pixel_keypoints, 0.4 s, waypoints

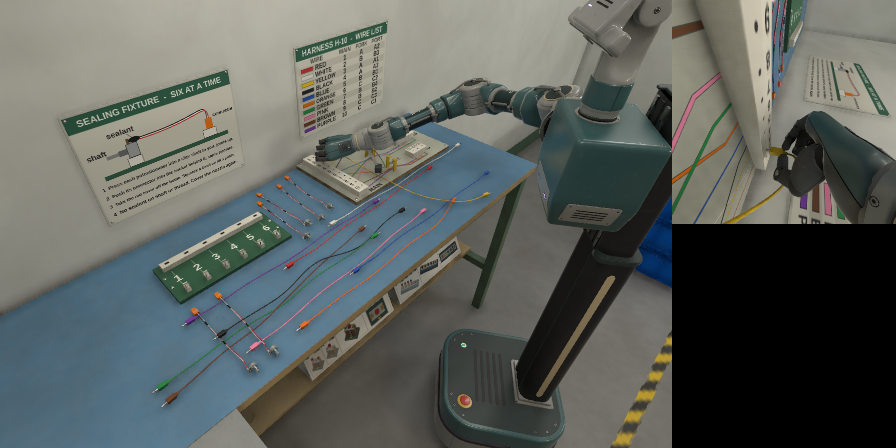R -51 -232 1418, -61 -1 79, -74 35 -57, 0, tips 17 35 107, 19 56 108, 6 43 74, -10 40 66, -21 39 59. Base. Camera 1608, -1 -76 -65

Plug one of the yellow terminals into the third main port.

R506391501486396500482399500t501509494i502489494m500500497r500500497l500500498 B500500500
